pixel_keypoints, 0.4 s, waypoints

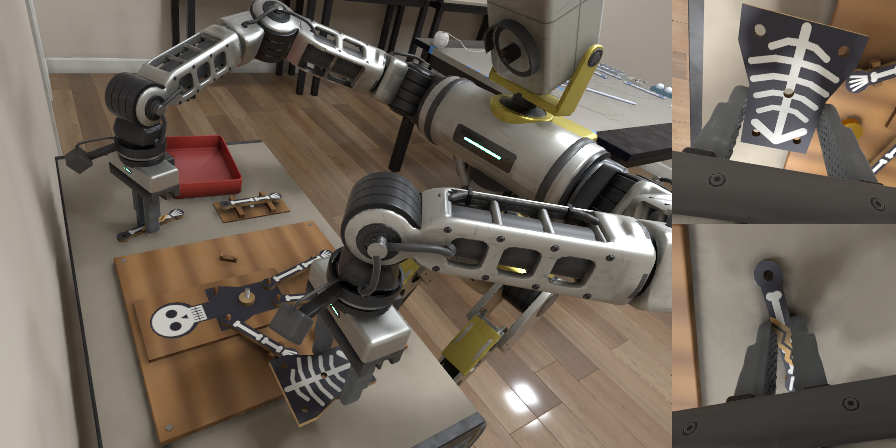R -308 -4 721, -18 79 59, -77 -49 41, 13. L 0 158 485, -18 78 60, -48 -60 64, 55. Base. Camera 483, 18 -79 -59

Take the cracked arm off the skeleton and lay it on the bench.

R307399500323506494303483505 L522600502486679494514750506 B500500500
